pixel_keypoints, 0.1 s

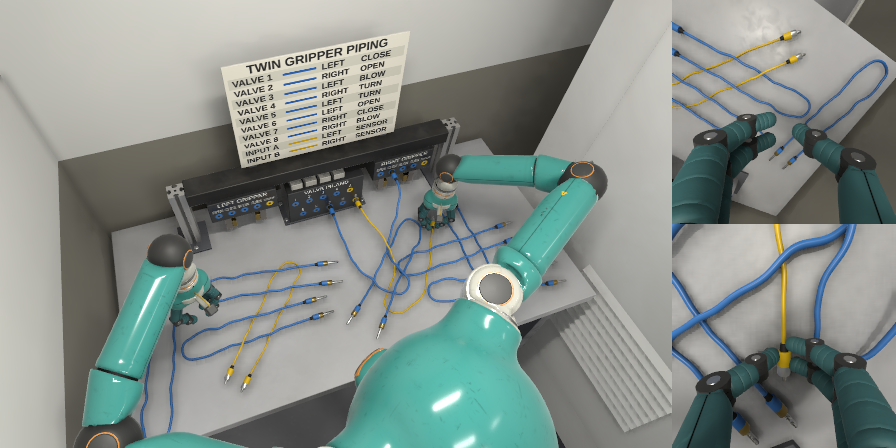R 280 -1 1369, -2 59 81, -99 -13 7, 6, tips 0 -13 145, 12 10 146, -12 12 146. L -287 187 996, -3 58 82, -69 58 -43, 15, tips 0 17 146, 12 -16 146, -12 -15 147. Base. Camera 1128, 2 -58 -82

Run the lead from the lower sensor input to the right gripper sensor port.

R603458498599498498593496498t500517492i500488495m500487495 L350591500t500500500i500499500m500500500 B500500500
